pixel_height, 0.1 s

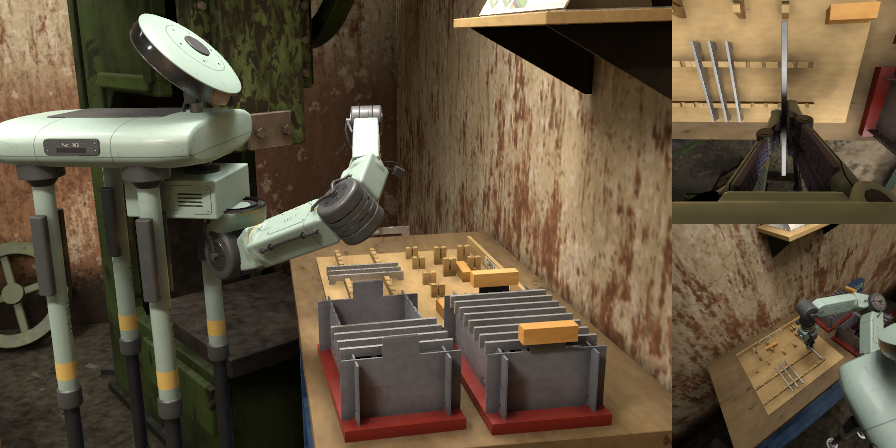R 62 437 1603, 0 100 0, 11 0 -99, 5. Base. Camera 630, -1 26 97, 100 3 0

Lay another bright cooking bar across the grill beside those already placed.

R369231197499499500495 B500500500
